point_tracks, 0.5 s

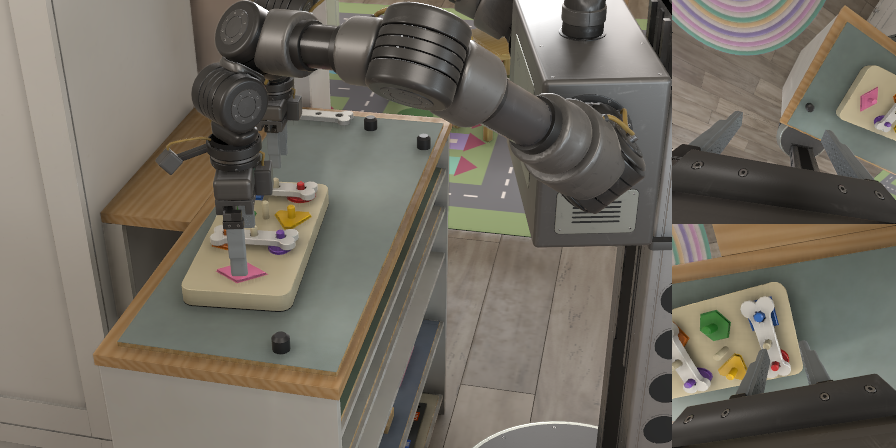R -104 -125 2029, 2 86 51, 18 -51 84, 42. L -123 24 1480, 4 86 51, 2 -51 86, 110. Base. Camera 1024, -4 -86 -51
0: (274.0, 92.9, 1.968)
1: (273.5, 161.6, 2.003)
2: (281.1, 146.1, 2.055)
10: (234.7, 160.2, 1.419)
11: (246.5, 216.1, 1.536)
12: (237.7, 267.7, 1.424)
base: (0.000, 0.000, 0.000)

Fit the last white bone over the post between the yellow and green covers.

0: (295.3, 62.3, 2.076)
1: (290.3, 127.6, 2.113)
2: (298.2, 113.7, 2.165)
10: (234.6, 159.3, 1.420)
11: (246.3, 215.4, 1.537)
12: (237.5, 266.6, 1.425)
